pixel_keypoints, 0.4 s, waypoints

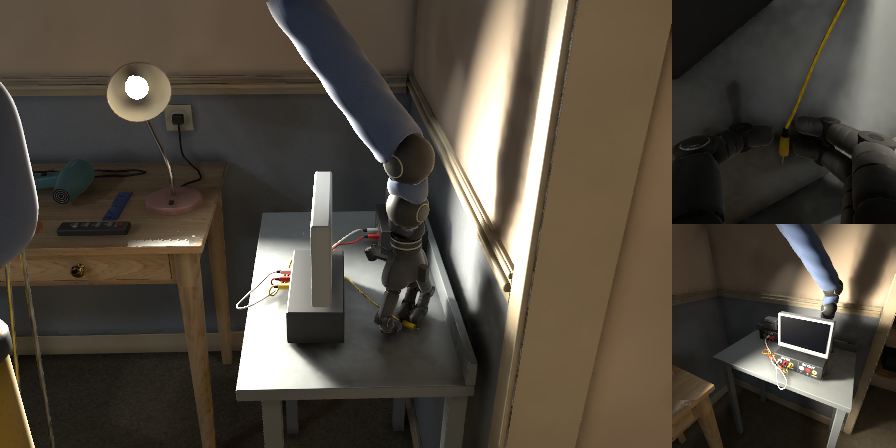R 132 201 1320, 1 88 48, 61 -38 70, 23, tips 0 -23 158, 15 22 160, -15 22 160. Base. Camera 787, 0 -89 -46

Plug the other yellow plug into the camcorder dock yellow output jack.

R567575501560656504569643499t500504501i500495500m500495500 B500500500
